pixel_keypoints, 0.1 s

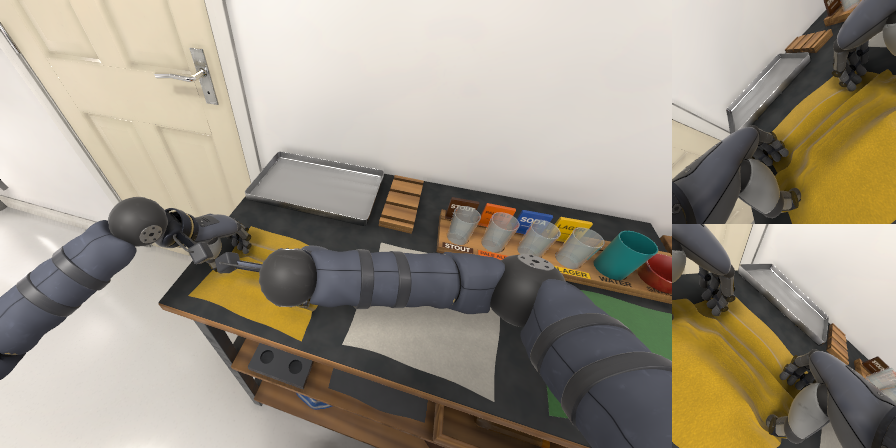R -50 123 587, 0 69 73, 22 -71 67, 52, tips 15 13 124, 21 79 125, 4 80 125, -12 80 122, -27 82 109. L -221 72 637, 0 69 73, -54 61 -58, 48, tips 15 -16 124, 21 -79 125, 4 -80 125, -12 -80 122, -28 -82 110. Base. Head 7 46. Camera 522, 0 -70 -72

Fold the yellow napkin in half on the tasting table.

R469538504467621498478569509t500492500i500500500m500501500r500502500l500501500 L380492505383569501410533507t502505501i500498500m500498500r500499500l500499500 B500500500
